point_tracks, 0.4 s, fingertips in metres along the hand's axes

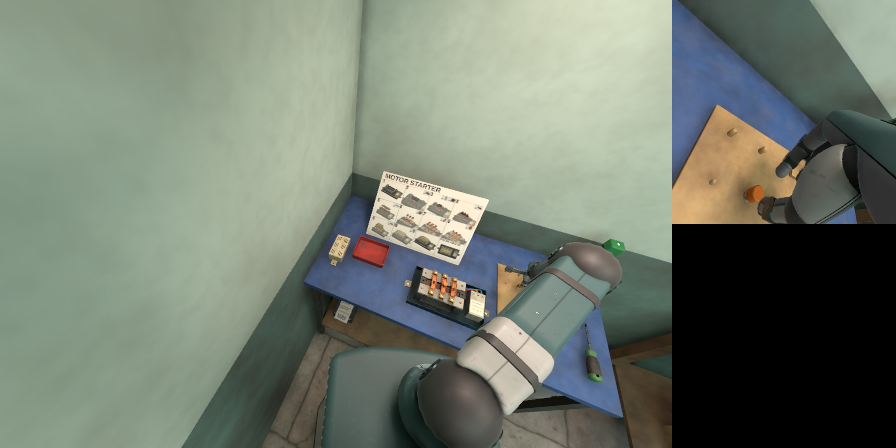R 731 221 971, 13 69 71, 68 -59 45, 13, tips 15 27 124, 15 67 125, 7 43 74. Base. Camera 956, 0 -63 -78
0: (537.8, 262.3, 0.885)
1: (522.4, 283.2, 0.963)
2: (525.3, 277.3, 0.978)
3 thumb: (0.015, 0.027, 0.124)
4 index: (0.015, 0.067, 0.125)
5 middle: (0.007, 0.043, 0.074)
base: (0.000, 0.000, 0.000)

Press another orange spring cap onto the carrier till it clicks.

0: (532.9, 266.6, 0.907)
1: (518.1, 286.7, 0.985)
2: (521.0, 280.8, 1.000)
